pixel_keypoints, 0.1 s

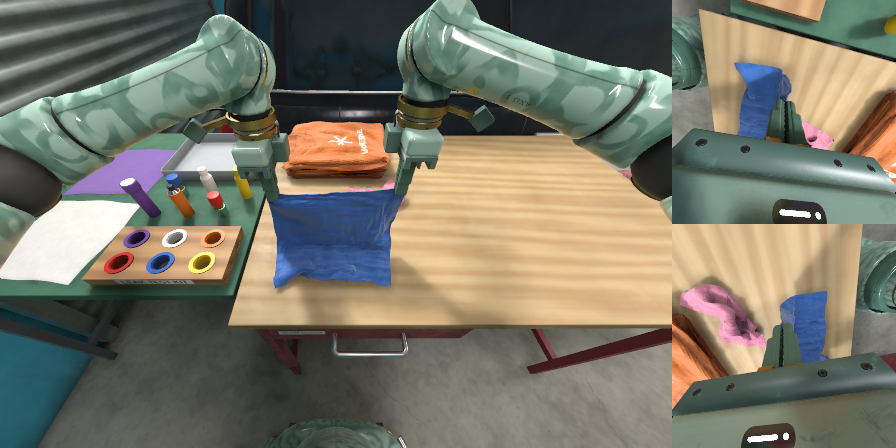R 123 -70 422, 0 69 72, 0 72 -69, 2. L -122 -59 434, 1 69 73, 0 -73 69, 3. Base. Head 0 49. Camera 1250, 0 -66 -75

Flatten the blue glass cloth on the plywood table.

R576352564559437552563450544 L425368565440448552437461544 B500500500 E500499
